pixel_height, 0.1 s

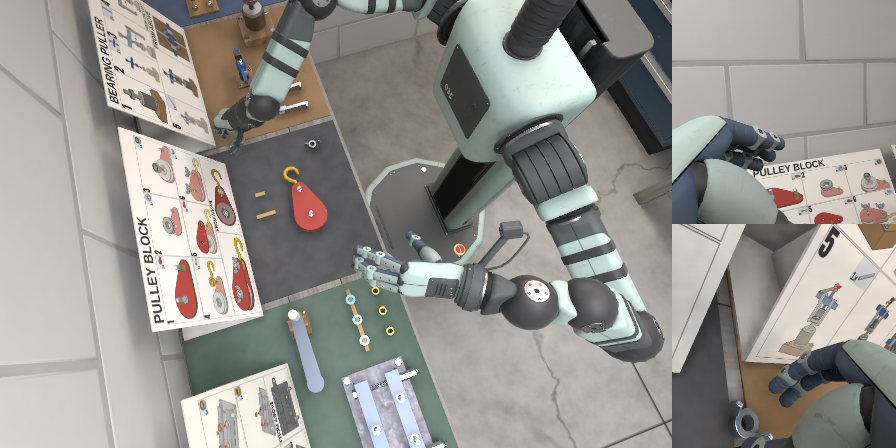R -265 913 524, 1 100 0, -87 1 50, 35, tips 12 15 104, 20 64 105, 5 63 105, -9 34 56. L 80 552 141, -55 52 66, 83 41 37, 81, tips 13 10 103, 18 -89 104, 3 -89 105, -11 -90 102. Base. Camera 957, 1 95 30, 100 -1 0

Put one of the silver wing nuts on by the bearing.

R233140025500500500501t500500500i500500500m500500500r500500500 L385244405 B500500500
